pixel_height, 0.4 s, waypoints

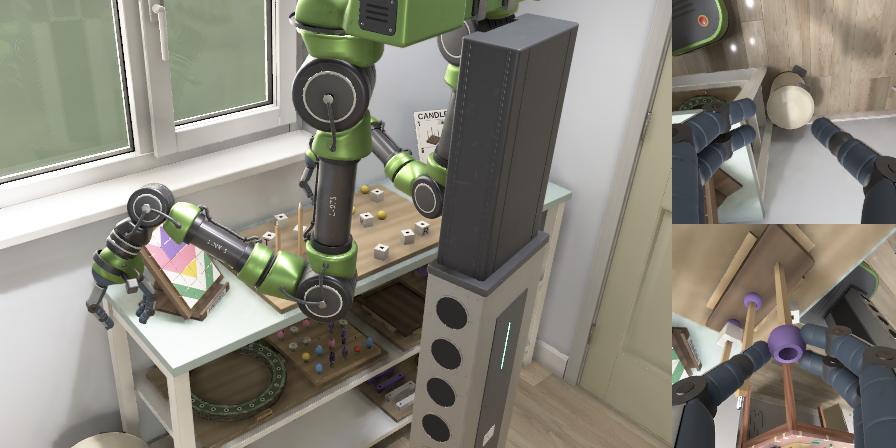R -11 862 1644, 0 94 -34, 99 -4 -11, 20, tips 0 -18 144, 12 21 146, -12 18 146. L -370 825 1078, 0 100 0, -88 0 -47, 43, tips 0 31 145, 12 -30 146, -12 -30 146. Base. Camera 1075, 2 49 87, 100 -3 0

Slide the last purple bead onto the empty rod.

R320231115500500500485t500513496i500486495m500491497 L124316250500500500501t500500501i500501500m500501500 B500500500
